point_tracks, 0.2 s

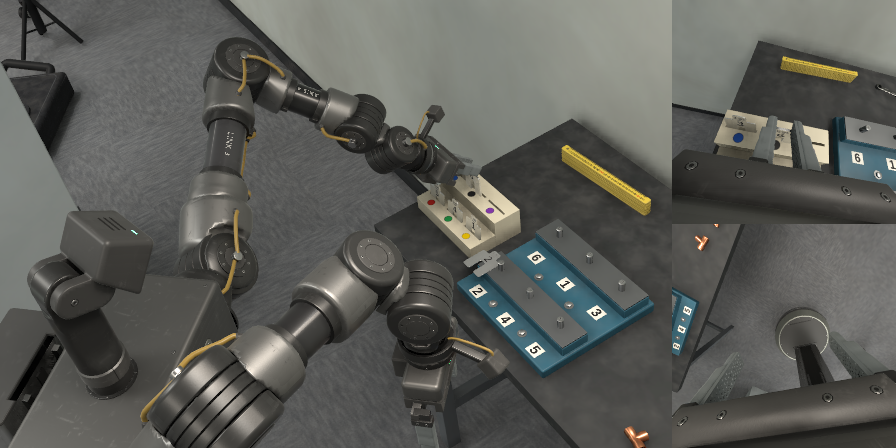R 133 234 1189, 18 70 69, -27 71 -65, 110. L 260 -112 1801, 77 10 62, 48 55 -68, 19. Camera 1349, -18 -70 -69
0: (428.2, 348.5, 1.106)
1: (448.2, 364.3, 1.231)
2: (428.5, 449.2, 1.146)
10: (424.9, 156.3, 1.726)
11: (474.7, 170.4, 1.787)
12: (463.1, 160.3, 1.814)

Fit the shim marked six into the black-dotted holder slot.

0: (428.5, 348.6, 1.106)
1: (448.4, 364.4, 1.231)
2: (428.7, 449.4, 1.146)
10: (427.0, 156.6, 1.729)
11: (473.8, 168.1, 1.797)
12: (467.9, 163.0, 1.811)
